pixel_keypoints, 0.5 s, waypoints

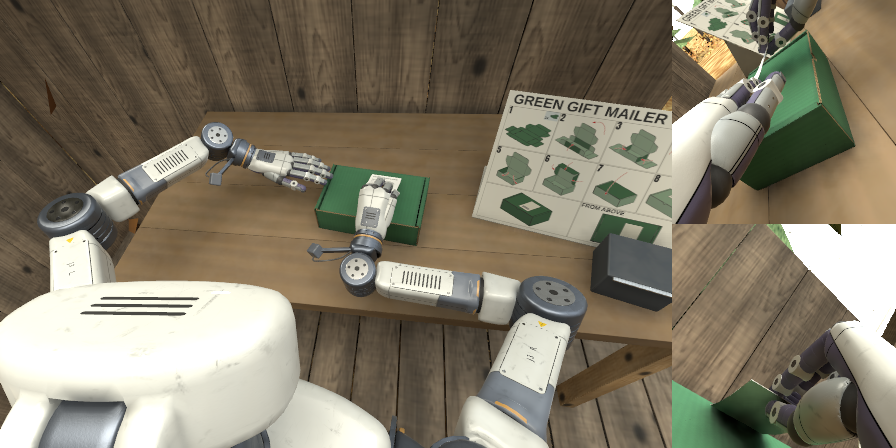R 92 -77 808, 29 -41 86, 4 -90 -44, 0, tips 16 40 124, 21 51 126, 4 52 125, -12 49 121, -27 49 110. L -104 -81 901, 42 58 70, -90 15 42, 29, tips 55 -104 74, 27 -143 97, 4 -153 102, -18 -145 97, -40 -123 85. Base. Camera 1533, -10 -60 -80

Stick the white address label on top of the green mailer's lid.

R526496522538471519538458520t501510497i499492497m501497498r500499500l500500500 L452382529466435528484431522t500499500i500500500r500500500l499500500 B500500500
